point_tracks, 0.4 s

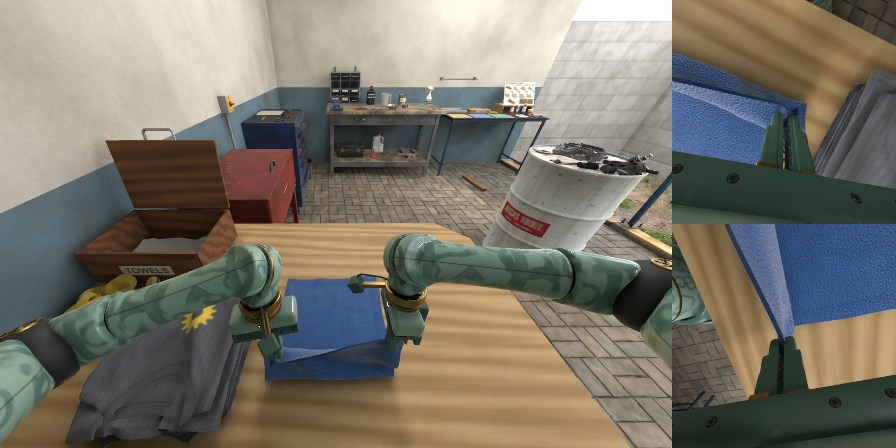R 112 237 453, -5 88 48, 1 -48 88, 3. L -121 255 448, 5 88 47, -98 12 -13, 4. Base. Head 0 36. Camera 1397, 0 -81 -59
0: (401.6, 297.6, 0.396)
1: (391.5, 345.7, 0.443)
2: (389.1, 335.2, 0.463)
10: (262.3, 308.0, 0.392)
11: (268.2, 351.5, 0.447)
12: (280.5, 349.2, 0.450)
base: (0.000, 0.000, 0.000)
head: (0.001, 0.628)

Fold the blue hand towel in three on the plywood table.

0: (388.5, 287.3, 0.476)
1: (382.0, 332.8, 0.512)
2: (380.4, 325.7, 0.531)
10: (270.8, 301.1, 0.446)
11: (273.8, 346.1, 0.488)
12: (284.3, 344.2, 0.491)
head: (0.002, 0.628)
